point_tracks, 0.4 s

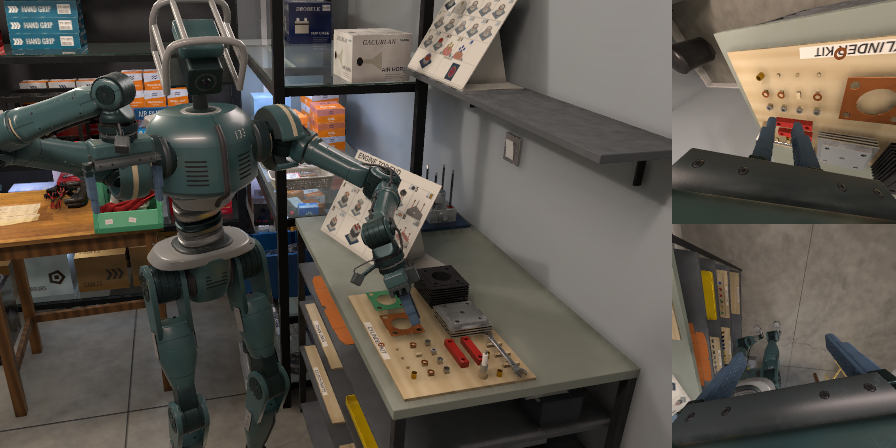R -400 -46 1166, -1 92 40, -82 22 -53, 110. L 176 209 1362, 40 91 12, 12 -18 98, 23. Base. Camera 842, 1 -92 -40
0: (119.0, 138.5, 1.118)
1: (159.9, 192.8, 1.200)
2: (92.1, 206.1, 1.131)
10: (392.5, 267.9, 1.348)
11: (413.3, 312.9, 1.383)
12: (413.3, 319.1, 1.341)
base: (0.000, 0.000, 0.000)

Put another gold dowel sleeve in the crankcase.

0: (118.9, 138.7, 1.118)
1: (159.8, 192.9, 1.200)
2: (92.0, 206.2, 1.131)
10: (387.4, 299.1, 1.307)
11: (414.0, 344.0, 1.334)
12: (405.5, 353.3, 1.300)
